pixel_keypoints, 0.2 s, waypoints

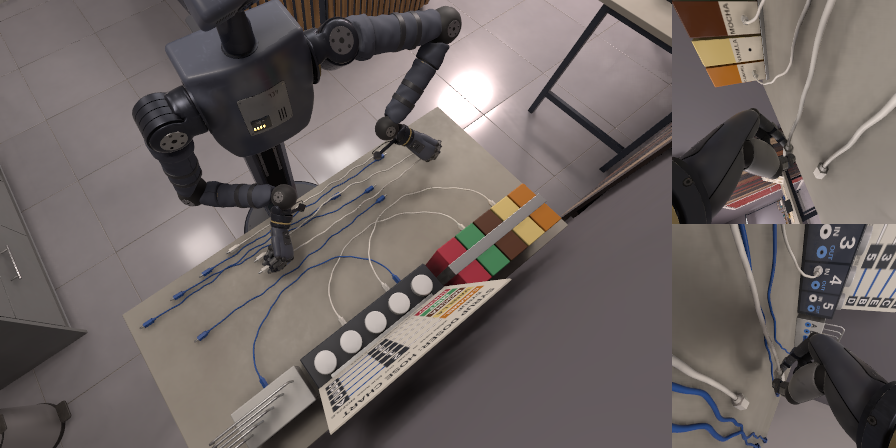R -204 129 1065, -65 66 38, 61 75 -27, 4, tips 16 33 124, 16 60 126, 6 44 69, -10 41 61, -22 40 55. L 337 -260 1215, 63 -26 73, -61 -74 27, 4, tips 16 -34 124, 16 -61 126, 6 -45 65, -10 -42 58, -22 -41 53. Base. Camera 1937, -2 -38 -92

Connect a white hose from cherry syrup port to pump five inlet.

R456523494430558493433564496t500505499i501495499m500500499r500500500l501500499 L582394493596386492599390494t500493498i501507498m500500500r500501501l500500500 B500500500
